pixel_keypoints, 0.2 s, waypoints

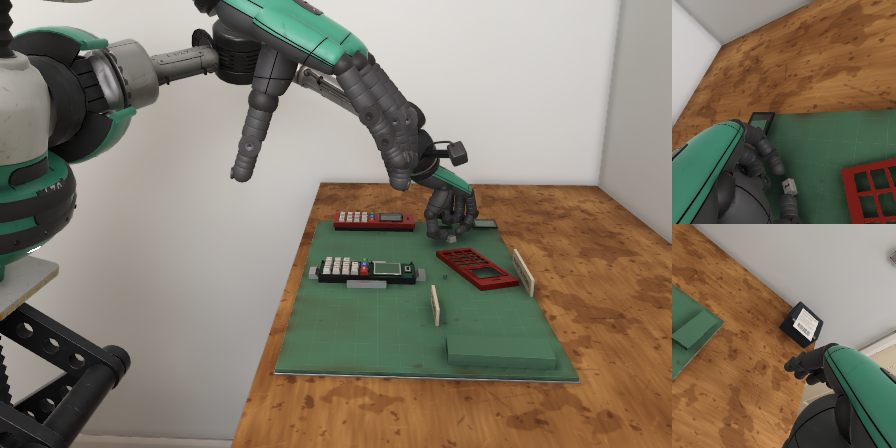R -12 -43 490, 0 95 31, 100 2 -6, 96, tips 15 -12 123, 21 106 124, 4 106 125, -13 107 122, -28 104 102. L 188 25 1077, 1 95 31, -80 19 -57, 10, tips 18 -29 107, 18 -65 108, 6 -44 74, -10 -40 66, -21 -39 59. Base. Camera 365, 0 -95 -31

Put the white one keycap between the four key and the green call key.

R481163500 L615418502607527503617522501t500499500i500501500m500500500r500500499l500500500 B500500500
